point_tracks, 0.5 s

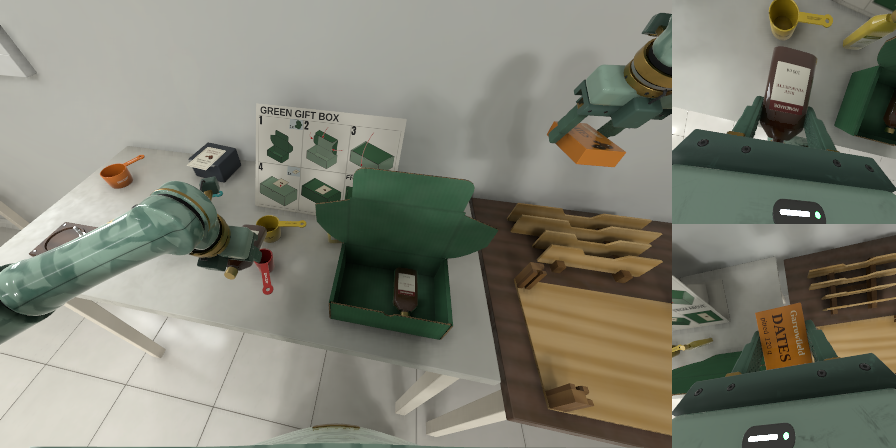R 415 -152 467, 6 31 95, 99 11 -10, 56. L -187 59 534, 5 32 95, 99 10 -9, 55. Base. Head 0 49. Camera 1476, 0 -66 -75
0: (648.1, 77.6, 0.353)
1: (552.5, 133.4, 0.470)
2: (599.6, 136.6, 0.463)
10: (210.2, 236.7, 0.420)
11: (258.3, 255.3, 0.530)
12: (221.9, 251.1, 0.537)
base: (0.000, 0.000, 0.000)
head: (0.002, 0.850)

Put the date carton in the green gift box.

0: (647.6, 77.0, 0.353)
1: (555.1, 133.2, 0.469)
2: (596.1, 136.0, 0.463)
10: (209.3, 236.8, 0.420)
11: (255.2, 255.0, 0.531)
12: (223.7, 251.4, 0.536)
base: (-0.022, -0.042, -0.028)
